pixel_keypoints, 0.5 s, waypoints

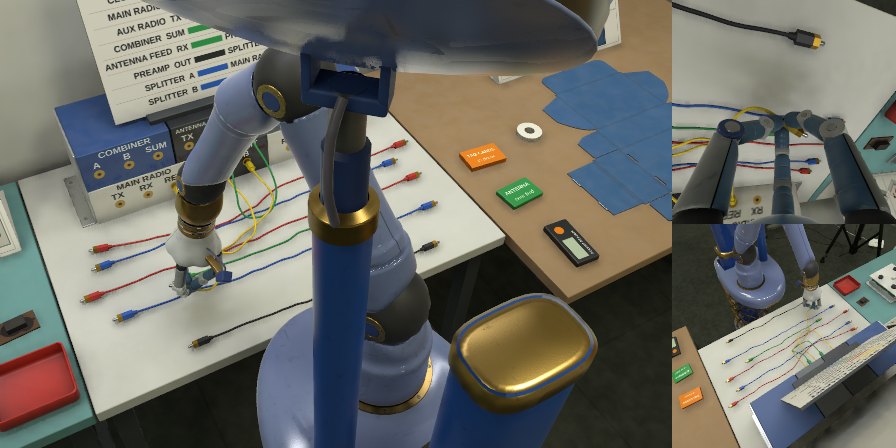R -260 106 1214, -22 69 69, -96 -3 -28, 5, tips 0 -10 144, 10 3 145, -10 3 145. Base. Camera 1024, 2 -68 -73

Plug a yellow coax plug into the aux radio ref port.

R424518500420584501409580506t500506497i485495492m514495492 B500500500
